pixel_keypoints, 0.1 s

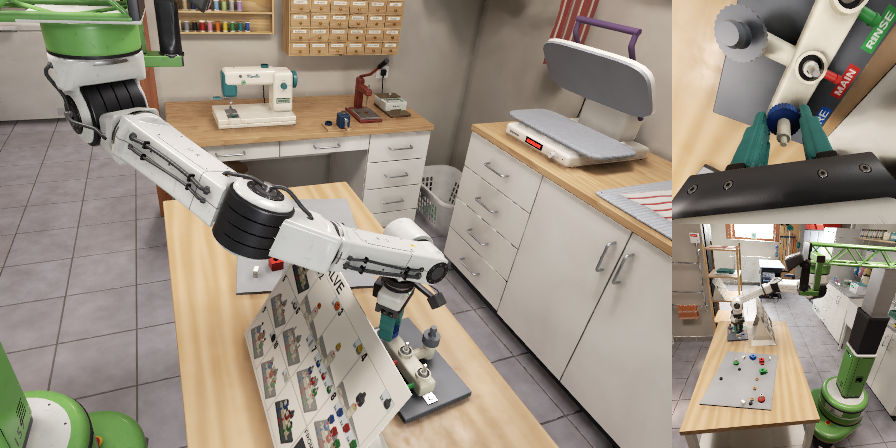R 116 223 990, -7 84 54, -48 44 -76, 37. Base. Camera 769, 7 -84 -53

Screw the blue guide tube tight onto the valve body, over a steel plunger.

R561588500557650483549655517 B500500500
